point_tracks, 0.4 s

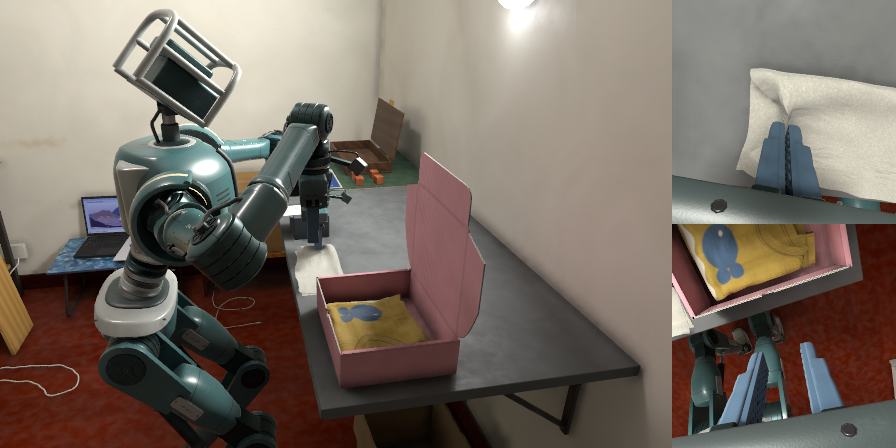R -44 15 955, -1 92 40, 10 39 -91, 30. L -51 60 1441, 1 92 39, 11 39 -91, 2. Base. Camera 666, 0 -92 -40
0: (310.7, 170.0, 0.907)
1: (310.7, 226.0, 0.977)
2: (312.3, 236.8, 0.932)
10: (316.3, 204.5, 1.394)
11: (317.5, 245.7, 1.431)
12: (316.9, 242.4, 1.451)
base: (0.000, 0.000, 0.000)

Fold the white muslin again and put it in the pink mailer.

0: (310.6, 169.9, 0.907)
1: (310.6, 226.0, 0.978)
2: (312.2, 236.8, 0.932)
10: (316.4, 209.9, 1.410)
11: (317.8, 251.6, 1.440)
12: (316.8, 246.0, 1.474)
